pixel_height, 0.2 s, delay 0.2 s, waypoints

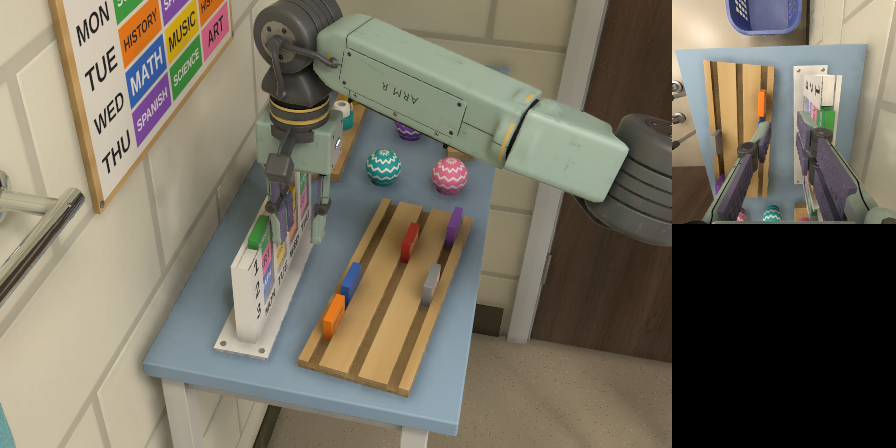R -34 596 745, -1 100 -1, -96 -1 26, 29. Base. Camera 757, 1 62 78, 100 -1 0

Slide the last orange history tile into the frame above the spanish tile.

R334283079501510499500 B500500500
